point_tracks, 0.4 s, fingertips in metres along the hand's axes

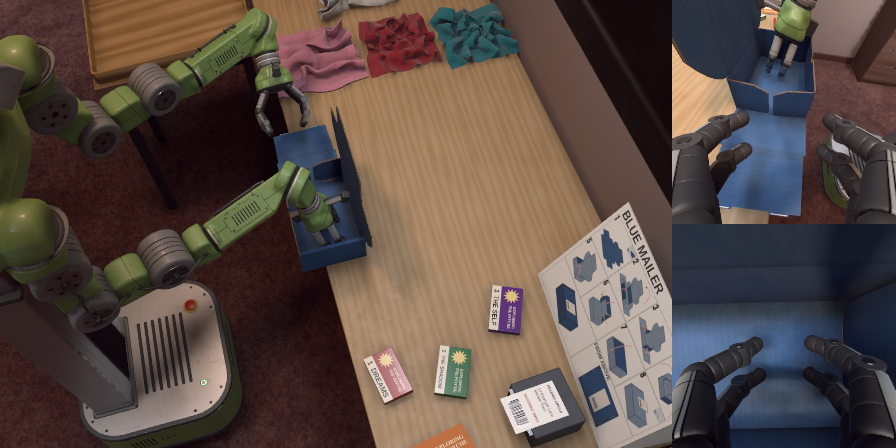R -10 17 1862, 34 42 84, 23 83 -51, 40, tips 18 -28 147, 18 28 147, -18 28 147, -18 -28 147. L -122 -245 1922, 28 96 3, -95 28 -16, 72, tips 18 45 147, 18 -42 146, -18 -42 147, -18 43 147. Base. Camera 2398, -9 -50 -86
0: (312.7, 208.4, 1.761)
1: (328.0, 219.7, 1.877)
2: (333.7, 240.5, 1.847)
3 thumb: (0.018, -0.028, 0.147)
4 index: (0.018, 0.028, 0.147)
5 middle: (-0.018, 0.028, 0.147)
6 ring: (-0.018, -0.028, 0.147)
10: (272.1, 77.9, 1.919)
11: (268.1, 129.2, 1.914)
12: (303.4, 119.6, 1.929)
13 thumb: (0.018, 0.045, 0.147)
14 index: (0.018, -0.042, 0.146)
15 middle: (-0.018, -0.042, 0.147)
16 ring: (-0.018, 0.043, 0.147)
base: (0.000, 0.000, 0.000)

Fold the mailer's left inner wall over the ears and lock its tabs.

0: (312.9, 210.5, 1.768)
1: (328.1, 221.5, 1.884)
2: (333.8, 242.4, 1.854)
5 middle: (-0.018, 0.029, 0.148)
6 ring: (-0.018, -0.032, 0.148)
10: (253.4, 78.4, 1.929)
11: (262.0, 124.2, 1.894)
12: (284.6, 119.1, 1.954)
13 thumb: (0.018, 0.038, 0.146)
14 index: (0.018, -0.033, 0.145)
15 middle: (-0.018, -0.033, 0.145)
16 ring: (-0.018, 0.034, 0.146)
